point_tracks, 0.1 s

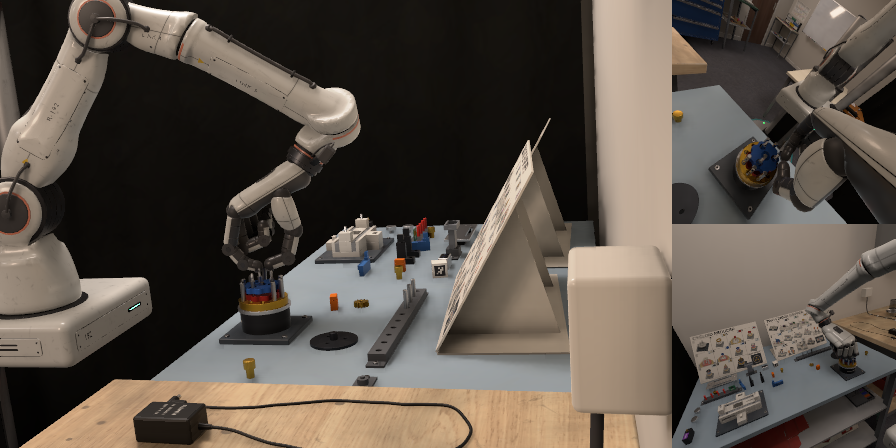R -125 83 1367, 5 99 15, -100 5 -1, 0, tips 24 54 154, 27 77 157, 10 63 90, -15 61 80, -31 59 73. Base. Camera 424, -9 -98 -19
0: (258.1, 202.2, 1.349)
1: (268.5, 270.9, 1.367)
2: (256.9, 271.5, 1.367)
3: (0.024, 0.054, 0.154)
4: (0.027, 0.077, 0.157)
5: (0.010, 0.063, 0.090)
6: (-0.015, 0.061, 0.080)
7: (-0.031, 0.059, 0.073)
base: (0.000, 0.000, 0.000)

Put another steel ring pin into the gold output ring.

0: (258.1, 203.3, 1.349)
1: (268.5, 271.9, 1.367)
2: (256.9, 272.6, 1.367)
3: (0.025, 0.061, 0.151)
4: (0.028, 0.070, 0.154)
6: (-0.015, 0.061, 0.079)
